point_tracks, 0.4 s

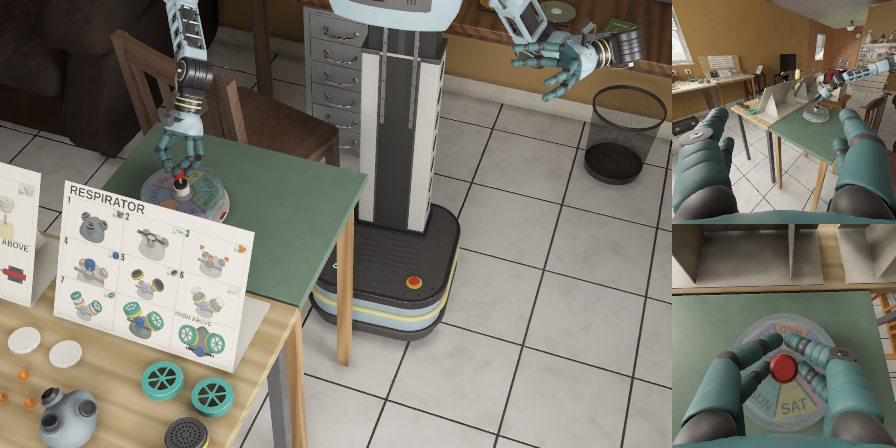R -366 -126 1972, -22 96 17, -93 -26 26, 0, tips 19 -8 129, 19 8 128, -19 21 131, -19 -21 132. L 408 -314 1785, -94 29 -18, -33 -66 68, 112, tips 19 66 131, 19 -66 131, -19 -66 131, -19 66 131. Base. Camera 1451, 0 -70 -71
0: (184.8, 116.3, 1.951)
1: (178.5, 169.0, 1.969)
2: (170.8, 166.8, 1.974)
3: (0.019, -0.008, 0.129)
4: (0.019, 0.008, 0.128)
5: (-0.019, 0.021, 0.131)
6: (-0.019, -0.021, 0.132)
10: (583.8, 56.5, 1.807)
11: (517.2, 54.5, 1.830)
12: (548.1, 88.8, 1.741)
13: (0.019, 0.066, 0.131)
14: (0.019, -0.066, 0.131)
15: (-0.019, -0.066, 0.131)
16: (-0.019, 0.066, 0.131)
base: (0.000, 0.000, 0.000)

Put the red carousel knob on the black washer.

0: (184.7, 116.9, 1.953)
1: (178.6, 169.5, 1.971)
2: (170.8, 167.4, 1.976)
3: (0.019, -0.005, 0.127)
4: (0.019, 0.001, 0.124)
5: (-0.019, 0.002, 0.124)
6: (-0.019, -0.002, 0.125)
10: (583.8, 56.6, 1.807)
11: (517.1, 54.6, 1.830)
12: (548.1, 88.9, 1.741)
